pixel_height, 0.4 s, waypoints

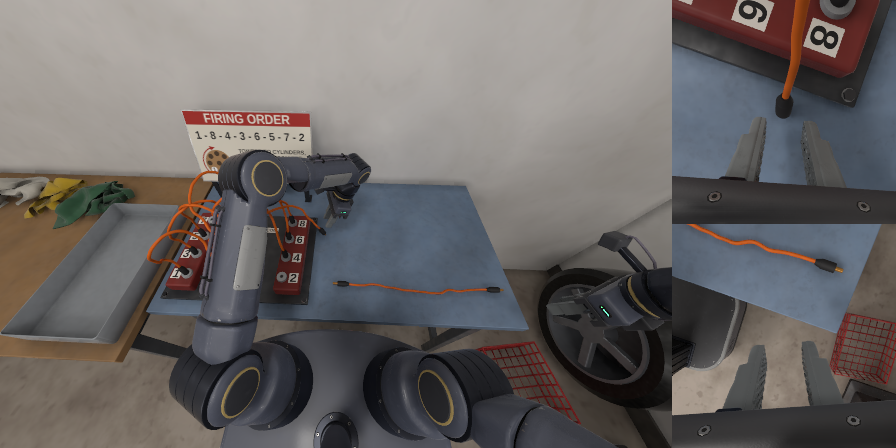R 458 460 142, -8 98 19, 93 0 37, 28. L -28 614 482, -36 93 -8, -21 0 98, 28. Base. Head 3 53. Camera 701, 0 80 60, 100 0 0

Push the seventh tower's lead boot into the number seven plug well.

R562304241 L322229035501499500500 B500500500
